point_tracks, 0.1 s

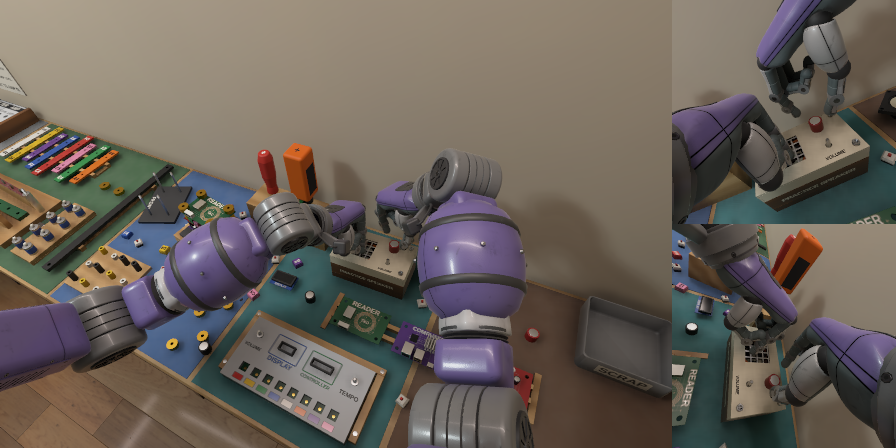R 105 20 680, 8 67 74, -56 -58 59, 18, tips 15 24 124, 15 70 125, 6 43 74, -10 41 66. L 49 41 712, 34 62 71, -42 78 -48, 0, tips 21 -42 81, 19 -39 121, 6 -44 75, -10 -40 67. Base. Camera 630, -7 -67 -74
0: (396.7, 184.5, 0.591)
1: (400.8, 240.8, 0.668)
2: (387.1, 228.2, 0.691)
3: (0.015, 0.024, 0.124)
4: (0.015, 0.070, 0.125)
5: (0.006, 0.043, 0.074)
6: (-0.010, 0.041, 0.066)
10: (339.9, 203.2, 0.627)
11: (359.0, 249.2, 0.708)
12: (363.1, 240.7, 0.717)
13: (0.021, -0.042, 0.081)
14: (0.019, -0.039, 0.121)
15: (0.006, -0.044, 0.075)
16: (-0.010, -0.040, 0.067)
base: (0.000, 0.000, 0.000)

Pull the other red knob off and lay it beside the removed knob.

0: (396.9, 191.9, 0.604)
1: (400.8, 246.5, 0.681)
2: (387.4, 234.0, 0.703)
5: (0.006, 0.043, 0.073)
6: (-0.010, 0.041, 0.065)
10: (340.8, 209.6, 0.641)
11: (358.5, 254.6, 0.721)
12: (362.5, 246.2, 0.731)
13: (0.021, -0.043, 0.081)
14: (0.013, -0.060, 0.127)
16: (-0.009, -0.039, 0.067)
